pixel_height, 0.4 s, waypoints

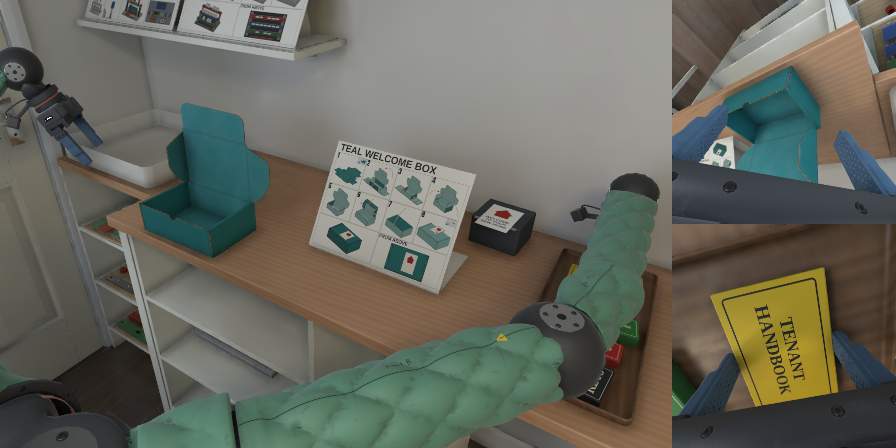R 572 643 847, 0 100 0, 55 0 83, 94. L -558 434 1061, 46 88 8, -21 2 98, 110. Base. Camera 661, 0 51 86, 100 -1 0

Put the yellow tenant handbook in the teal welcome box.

R603276032500500500490 L090149227 B500500500
